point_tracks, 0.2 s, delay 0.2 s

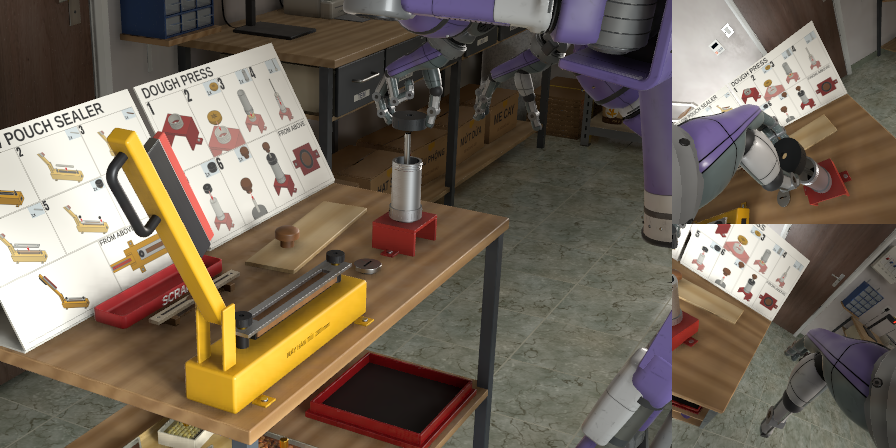R 315 -193 2058, -1 93 36, -82 -22 53, 96, tips 15 -12 123, 21 106 124, 4 106 125, -13 107 122. L 123 -178 1863, -2 93 37, 93 15 -34, 51, tips 15 -14 124, 24 -80 126, 6 -79 125, -10 -43 56. Base. Camera 737, 1 -93 -36
0: (510.8, 53.4, 2.014)
1: (535.2, 123.2, 2.027)
2: (478.3, 112.7, 2.089)
3: (0.015, -0.012, 0.123)
4: (0.021, 0.106, 0.124)
5: (0.004, 0.106, 0.125)
6: (-0.013, 0.107, 0.122)
10: (411.8, 44.8, 1.819)
11: (429.3, 118.6, 1.851)
12: (388.7, 113.6, 1.875)
13: (0.015, -0.014, 0.124)
14: (0.024, -0.080, 0.126)
15: (0.006, -0.079, 0.125)
16: (-0.010, -0.043, 0.056)
base: (0.000, 0.000, 0.000)

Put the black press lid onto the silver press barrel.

0: (510.8, 53.3, 2.014)
1: (535.2, 123.1, 2.027)
2: (478.3, 112.5, 2.088)
10: (412.1, 47.8, 1.821)
11: (425.0, 120.9, 1.855)
12: (393.8, 117.1, 1.874)
13: (0.019, -0.058, 0.109)
14: (0.022, -0.058, 0.121)
15: (0.005, -0.057, 0.118)
